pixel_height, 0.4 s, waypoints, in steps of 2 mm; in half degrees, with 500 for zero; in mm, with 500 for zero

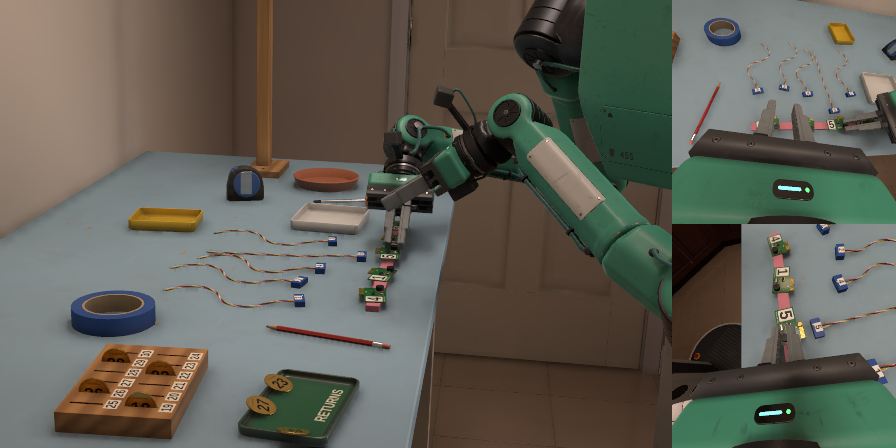R 109 485 1629, -12 65 -75, -99 -1 16, 10. L 93 366 1436, -78 57 25, 31 0 95, 24. Camera 1338, 1 27 96, 100 -3 0

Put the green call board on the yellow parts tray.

R375199458500500500490 L394198486
